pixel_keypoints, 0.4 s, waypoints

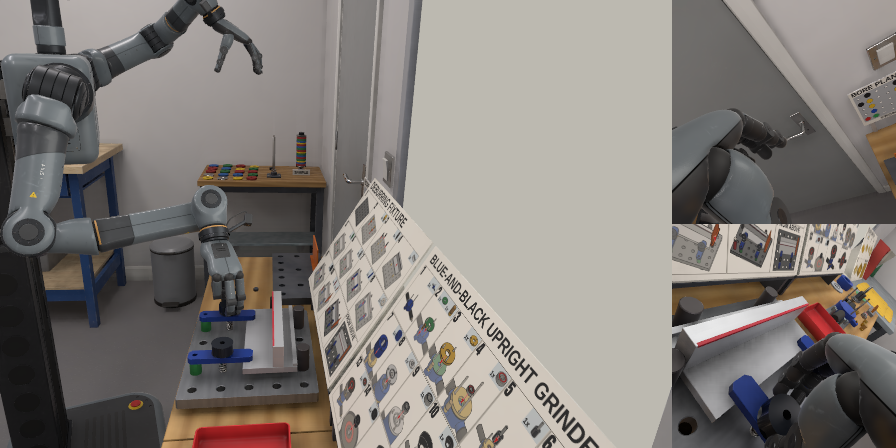R -228 171 1017, -5 95 30, 45 29 -84, 34, tips 12 21 123, 26 71 125, 6 73 125, -13 42 57. L -281 -448 1362, -5 95 32, -91 10 -41, 96, tips 17 13 122, 29 -106 123, 6 -107 125, -18 -107 121. Base. Camera 1412, 4 -95 -32

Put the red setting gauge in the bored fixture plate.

R394522497391590503400611491t504493500i501508500m500506500r500498506 L401200500382266500422269500 B500500500
